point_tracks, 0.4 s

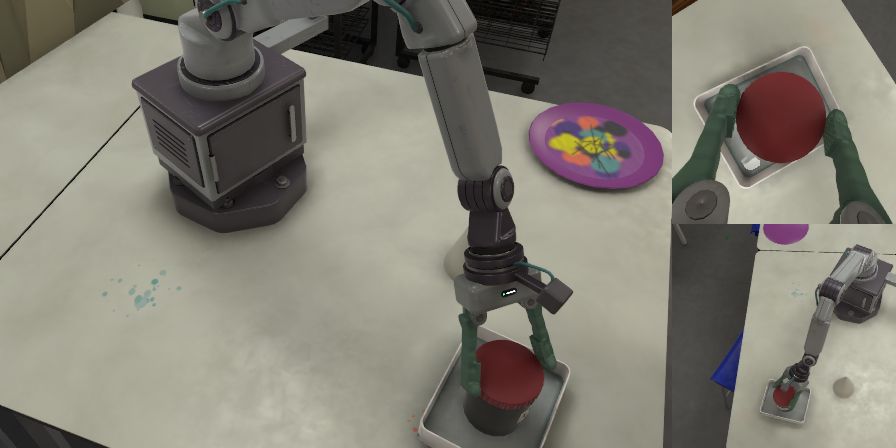R 199 167 760, 18 94 28, -94 25 -22, 82. Camera 782, 0 -67 -74
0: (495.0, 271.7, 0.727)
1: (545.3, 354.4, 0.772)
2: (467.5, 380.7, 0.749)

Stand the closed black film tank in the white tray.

0: (494.9, 271.9, 0.727)
1: (551.3, 351.9, 0.775)
2: (460.3, 382.8, 0.749)
